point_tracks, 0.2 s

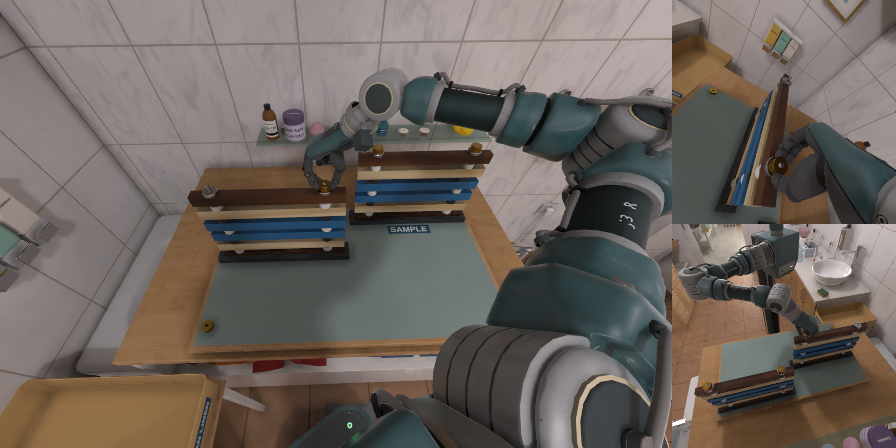R -24 -93 570, 0 64 77, -98 -16 14, 18, tips 15 31 124, 24 65 125, 6 63 125, -9 40 57, -21 41 52. Base. Head -32 50. Camera 1520, 0 -65 -76
0: (321.8, 132.8, 0.478)
1: (332.4, 182.8, 0.567)
2: (316.1, 180.5, 0.573)
3: (0.015, 0.031, 0.124)
4: (0.024, 0.065, 0.125)
5: (0.006, 0.063, 0.125)
6: (-0.009, 0.040, 0.057)
7: (-0.021, 0.041, 0.052)
base: (0.000, 0.000, 0.000)
head: (-0.559, 0.865)

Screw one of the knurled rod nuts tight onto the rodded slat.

0: (321.2, 132.3, 0.476)
1: (328.1, 183.1, 0.565)
2: (319.8, 179.3, 0.573)
3: (0.017, 0.044, 0.120)
4: (0.022, 0.056, 0.122)
5: (0.006, 0.057, 0.122)
6: (-0.010, 0.041, 0.057)
7: (-0.021, 0.042, 0.051)
